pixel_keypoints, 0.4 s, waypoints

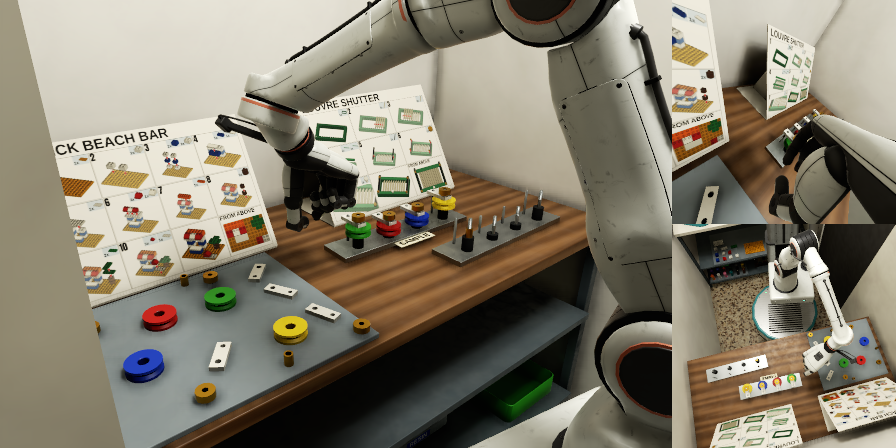R -46 2 975, -4 89 45, 55 -36 75, 9, tips 24 45 154, 25 89 156, 9 61 105, -14 57 94, -30 55 85. Base. Camera 1330, -1 -91 -41

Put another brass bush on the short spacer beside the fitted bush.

R388424473387522471398513471t500500500i499500500m500500500r500500500l499501499 B500500500
